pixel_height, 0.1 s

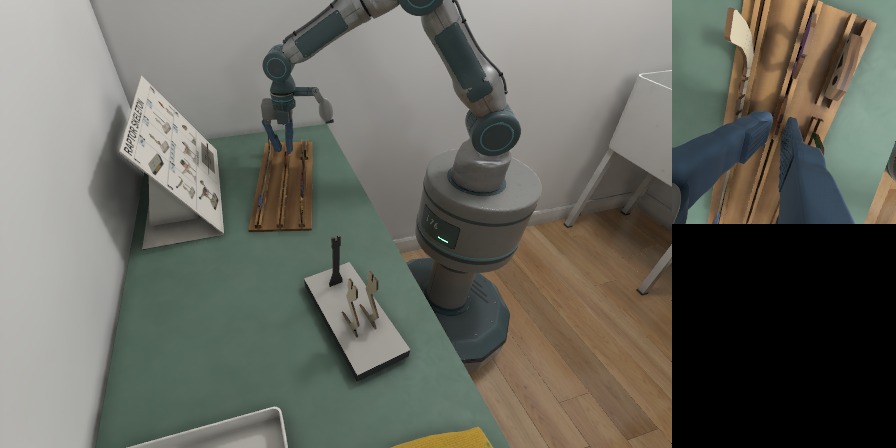R -147 580 997, -1 100 0, 100 1 4, 15. Camera 649, 0 66 75, 100 0 0

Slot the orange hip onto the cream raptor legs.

R286148067500500500500
